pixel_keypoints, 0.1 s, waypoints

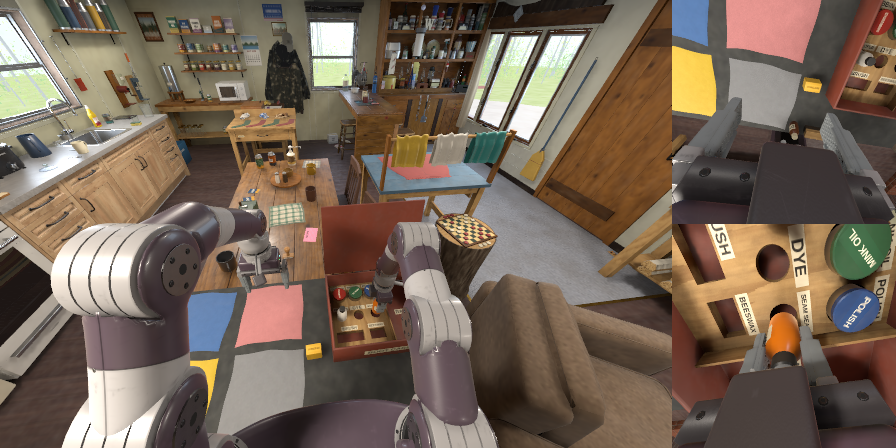R 168 315 880, -1 77 64, -12 -63 77, 37. L -194 172 637, 0 77 63, 99 -8 10, 94. Base. Camera 894, 0 -77 -63

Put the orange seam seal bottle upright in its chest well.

R545593506542627511540611500 L422546500452585500411592500 B500500500
